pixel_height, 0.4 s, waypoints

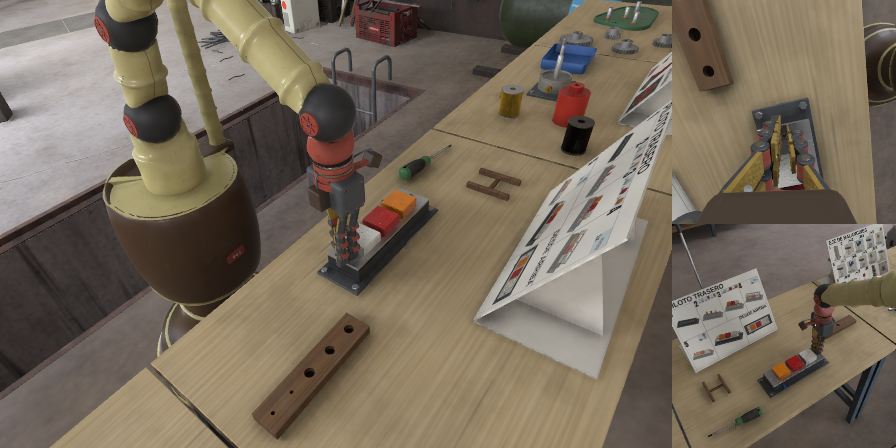R -34 564 581, 1 100 0, -64 1 77, 8. Base. Camera 628, -5 65 76, 100 8 0

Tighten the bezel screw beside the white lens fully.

R342250063500552500492 B500500500
